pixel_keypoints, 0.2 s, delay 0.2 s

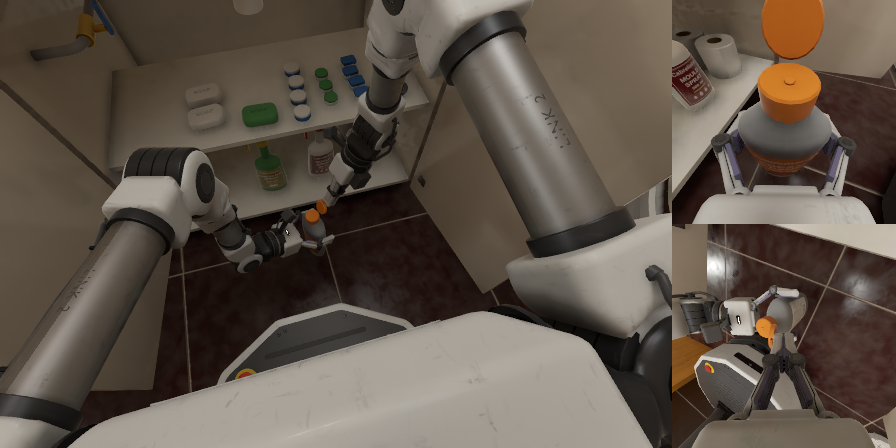R -13 -59 769, -40 57 72, 73 -27 63, 0. L -39 5 862, 77 -29 57, 55 74 -38, 80. Camera 981, 0 -45 -89

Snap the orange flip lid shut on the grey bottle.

R499419479474474481481471482 L445523499493521501475483497
